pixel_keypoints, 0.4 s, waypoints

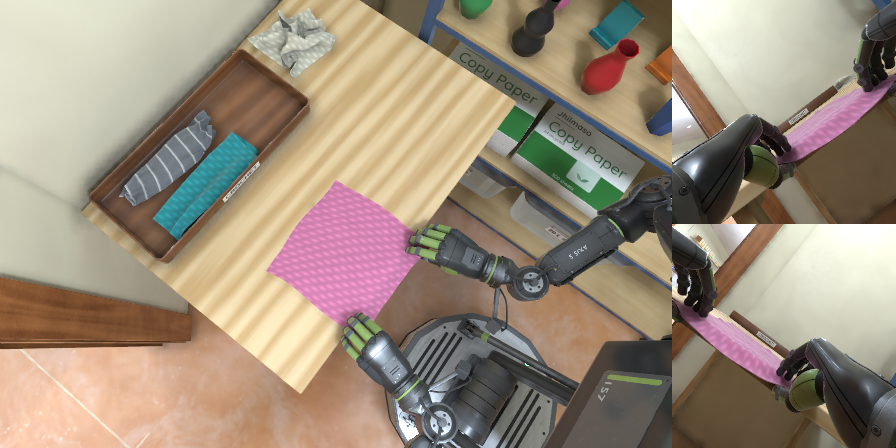R 166 57 951, -69 -13 71, -60 -45 -66, 14, tips 15 34 124, 21 62 125, 4 63 125, -13 59 122, -28 60 109. L 50 201 912, -49 -37 79, 43 69 59, 16, tips 15 -32 124, 21 -63 126, 4 -64 126, -13 -60 122, -28 -60 109. Base. Camera 933, 1 -25 -97

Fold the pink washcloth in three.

R631555492582543492575534496t500506499i500496499m500498500r500498500l501500500 L560703491527656490521643495t500494499i500505499m500503499r501503500l500501500 B500500500
